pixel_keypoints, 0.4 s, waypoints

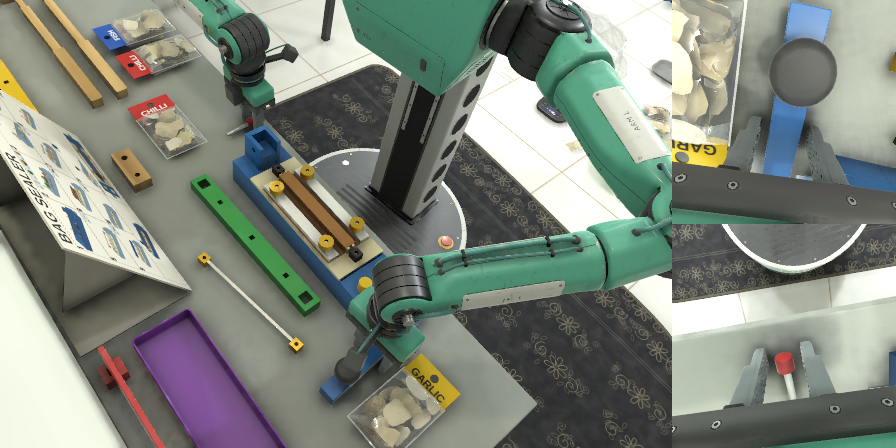R -174 -218 1179, -5 54 84, 62 68 -39, 34. L 59 205 901, -13 58 80, -69 -64 35, 45. Base. Camera 854, 13 -58 -80

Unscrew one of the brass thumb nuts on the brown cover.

R412278498409331498424354498 L551640497521667498550711497 B500500500
